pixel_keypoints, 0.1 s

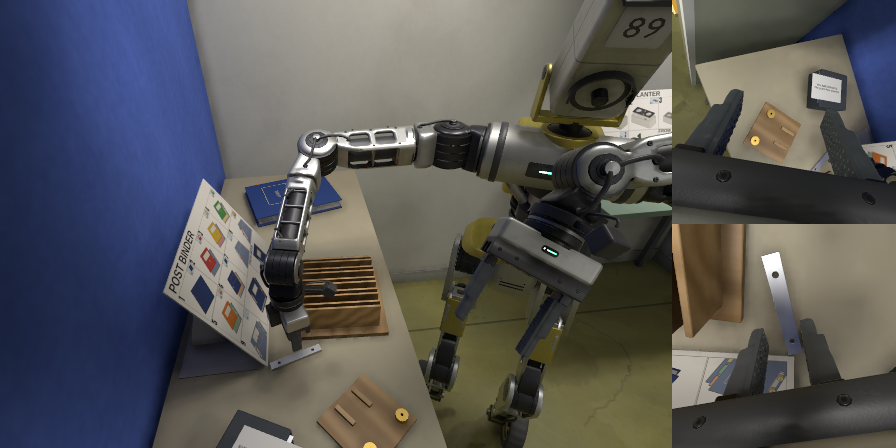R -92 249 798, 2 81 59, 41 53 -74, 30. L 189 123 438, -48 87 9, -86 -49 16, 70. Base. Camera 1540, -2 -81 -59

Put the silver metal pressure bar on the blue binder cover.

R453621515454664513462690514 L710522500 B500500500
